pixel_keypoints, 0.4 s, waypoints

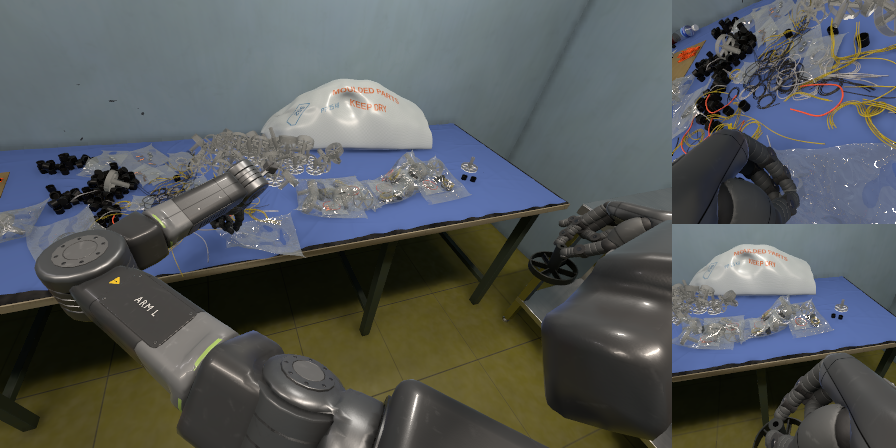R 374 36 488, -63 51 59, 20 -63 75, 2, tips 16 35 124, 16 60 125, 6 45 63, -15 127 112, -22 41 51. L -270 12 806, 1 74 68, 88 32 -35, 0, tips 19 -48 121, 21 -58 122, 4 -51 122, -9 -31 73, -21 -38 54. Camera 633, 9 -75 -65

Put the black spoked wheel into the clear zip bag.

R821472501730537504726526497t502513496i502488496m500500500r500500500l500500500 L385452529400506526394503526t503483490i499511496m500500500l500500500
